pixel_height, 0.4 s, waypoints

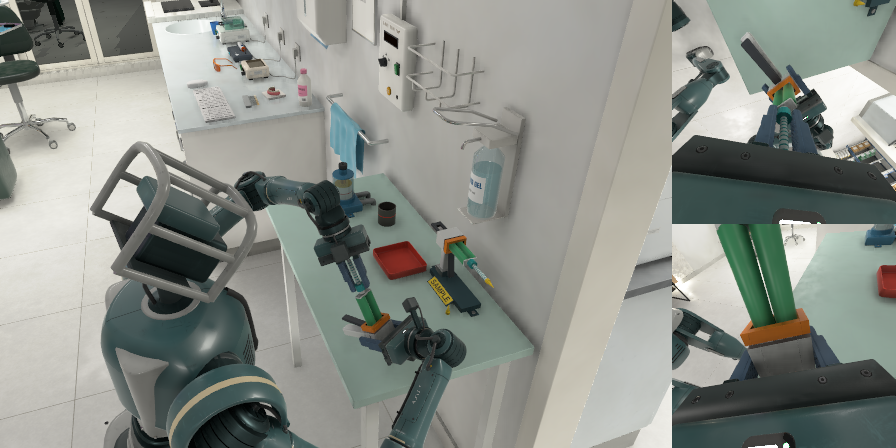R 65 903 886, -64 43 64, 68 -6 73, 58. L 30 774 909, 36 89 -27, 93 -38 -2, 20. Base. Camera 1000, -1 56 83, 100 3 0

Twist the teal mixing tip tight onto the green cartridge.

R373331098501500500490 L359287215501499501494 B500501500
